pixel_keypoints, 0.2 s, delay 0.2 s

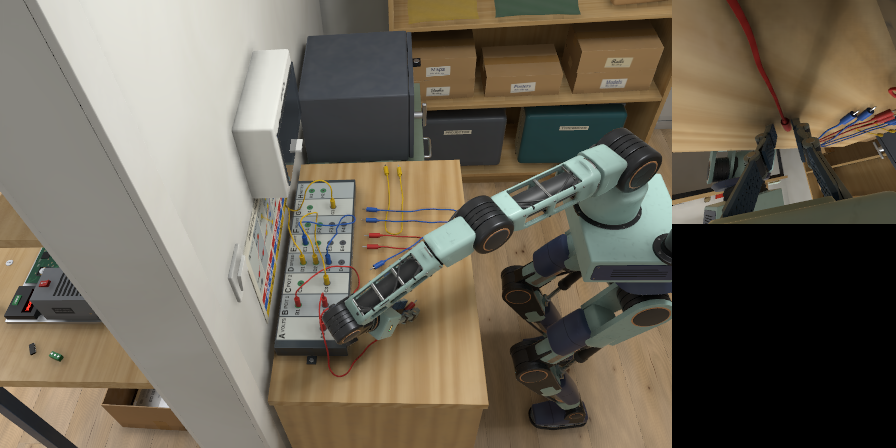R 175 210 1412, 57 2 82, -71 -49 51, 28. Base. Camera 2005, -10 -65 -75

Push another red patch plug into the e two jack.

R545634501572629506566623496 B500500500
